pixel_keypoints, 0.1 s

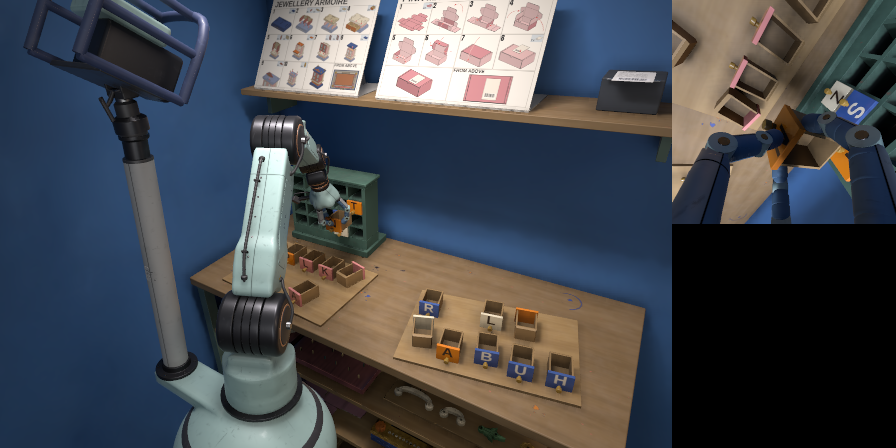R -11 -9 1451, 24 71 66, 50 -68 54, 35, tips 0 -10 142, 30 12 145, -32 13 145. Base. Camera 871, -6 -88 -47

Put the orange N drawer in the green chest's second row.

R477443525484490526490478520t500503499i478496493m522495493 B500500500
